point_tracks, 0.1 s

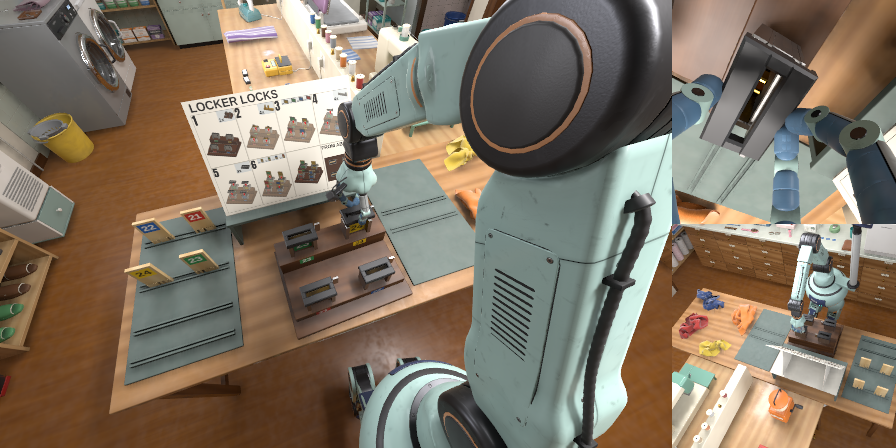R 48 -52 674, 0 56 83, -35 -77 53, 32, tips 0 -54 149, 7 6 146, -7 6 146. Base. Camera 715, 0 -56 -83
0: (355.9, 171.0, 0.575)
1: (356.7, 210.9, 0.660)
2: (349.2, 196.8, 0.687)
3: (0.000, -0.054, 0.149)
4: (0.007, 0.006, 0.146)
5: (-0.007, 0.006, 0.146)
base: (0.000, 0.000, 0.000)

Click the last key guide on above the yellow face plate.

0: (356.2, 172.5, 0.577)
1: (355.5, 209.7, 0.668)
2: (350.1, 199.7, 0.687)
3: (0.000, -0.039, 0.148)
4: (0.003, -0.001, 0.143)
5: (-0.003, -0.002, 0.143)
